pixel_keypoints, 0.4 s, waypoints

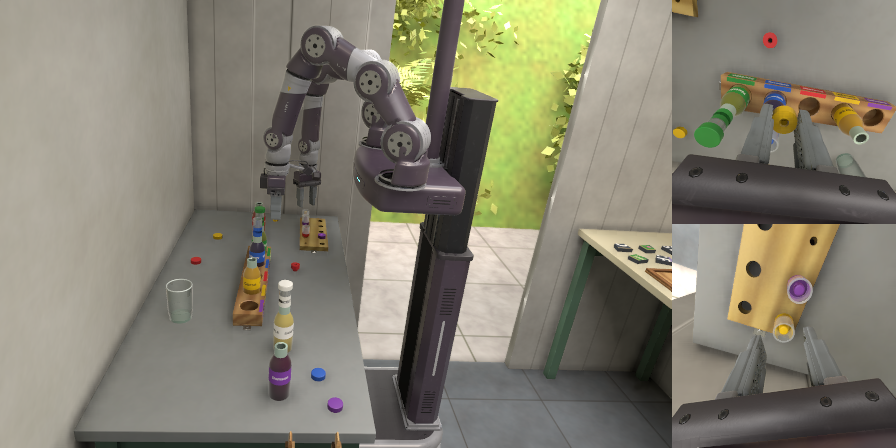R -114 -82 1853, -7 92 39, -83 16 -53, 43. L -175 -32 1415, -8 92 39, 6 40 -91, 26. Base. Camera 744, 8 -92 -39

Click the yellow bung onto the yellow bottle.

R471421500 L419453415419519425420514409
